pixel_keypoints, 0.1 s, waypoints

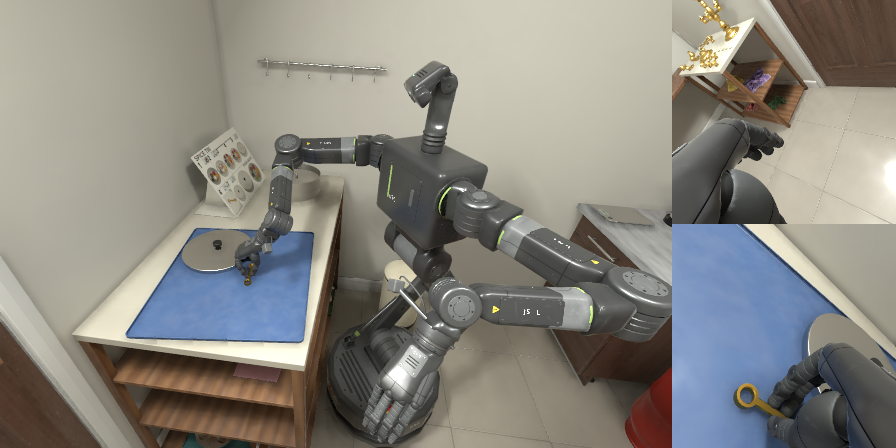R -290 162 1059, -5 84 55, -100 -3 -4, 4, tips 14 36 125, 23 55 125, 6 55 125, -10 40 63, -21 40 57. L 100 321 578, -5 83 55, 72 -35 60, 96, tips 15 12 123, 21 -106 124, 4 -106 125, -13 -107 122, -28 -104 102. Base. Camera 747, 5 -84 -55

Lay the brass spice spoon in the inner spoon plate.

R407504468413550470409549470t502512496i499495498m500495498r500501495l500501497 L564702500 B500500500
